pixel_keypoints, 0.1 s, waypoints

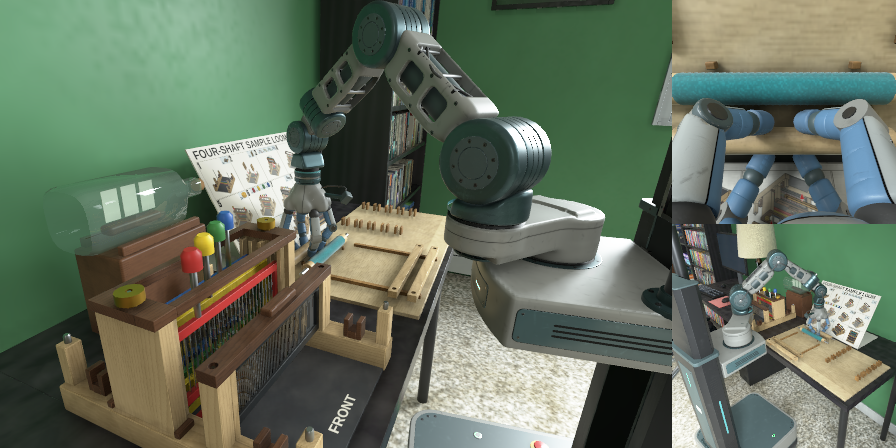R -68 54 928, -2 94 33, -93 10 -36, 34, tips 0 -26 156, 26 0 156, 0 26 157, -26 0 156. Base. Camera 388, 2 -94 -33

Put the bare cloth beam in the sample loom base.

R472440486479512486463515491t500532481i453500464m500453464r547500464 B500500500
